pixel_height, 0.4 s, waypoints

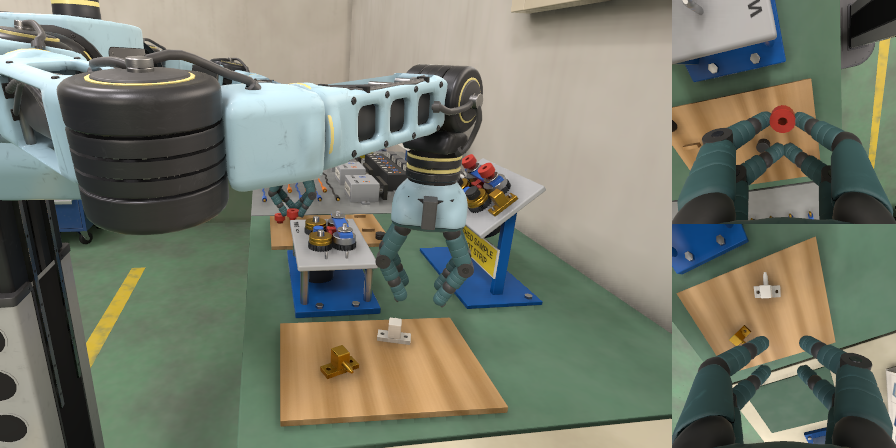R 112 255 494, 1 100 1, 98 -1 -20, 31, tips 19 -23 131, 19 24 131, -19 23 131, -19 -23 131. L -83 311 952, 0 100 0, -100 0 6, 19, tips 18 16 131, 19 -19 132, -19 -6 127, -19 6 127. Base. Camera 392, 1 34 94, 100 -3 0

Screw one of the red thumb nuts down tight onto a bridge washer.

R421285136500500500499t500499500i500500501m500500500r500500500 L308188146500406500486t500487495i500521492m500507497r500493497 B500500500
